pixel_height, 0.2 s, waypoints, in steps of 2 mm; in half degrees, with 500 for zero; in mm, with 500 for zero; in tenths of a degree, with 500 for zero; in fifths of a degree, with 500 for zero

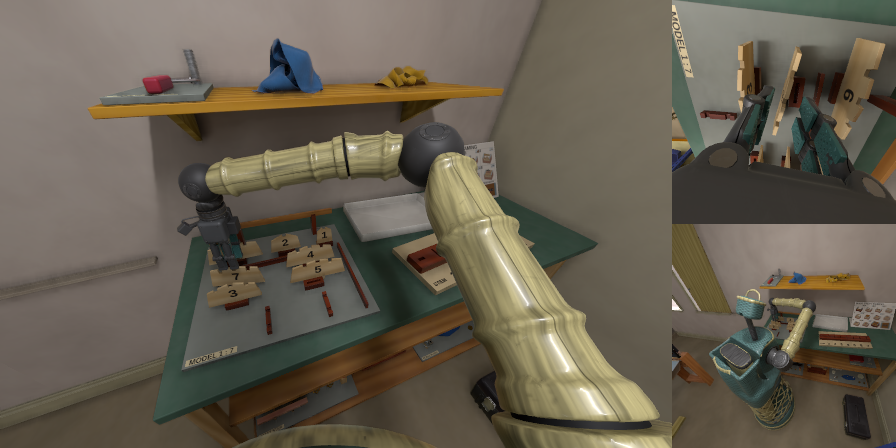R -298 447 458, 0 100 0, -11 0 99, 35. Base. Head 1 36. Camera 1485, 0 58 81, 100 0 0

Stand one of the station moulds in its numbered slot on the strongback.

R230259514500499500500 B500500500 E500500
